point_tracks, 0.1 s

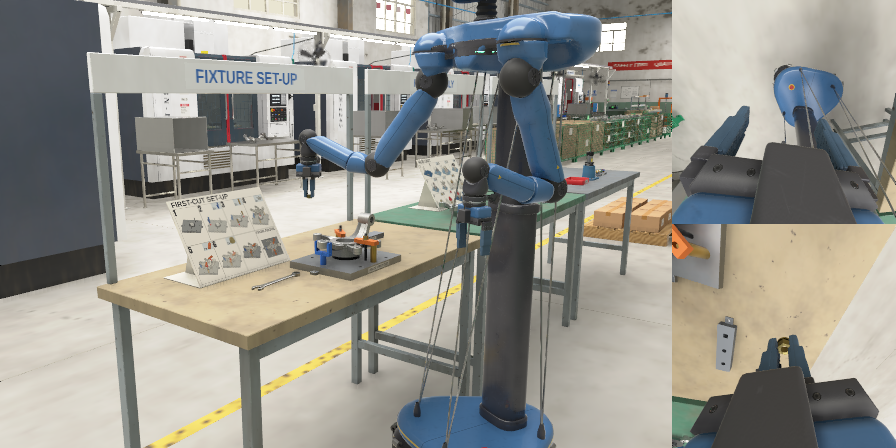R -109 -121 2451, 1 98 20, -99 -3 17, 16. L 395 67 1744, 1 98 20, -44 -17 88, 94. Base. Camera 1432, -1 -98 -20
0: (307.7, 163.6, 2.427)
1: (312.6, 193.3, 2.448)
2: (303.9, 193.1, 2.454)
10: (473.4, 205.3, 1.720)
11: (459.6, 242.3, 1.794)
12: (485.0, 250.5, 1.694)
base: (0.000, 0.000, 0.000)

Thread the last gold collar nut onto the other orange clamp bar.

0: (314.3, 168.1, 2.385)
1: (316.6, 198.1, 2.412)
2: (311.6, 198.2, 2.409)
10: (473.4, 205.2, 1.720)
11: (459.6, 242.2, 1.794)
12: (485.0, 250.5, 1.694)
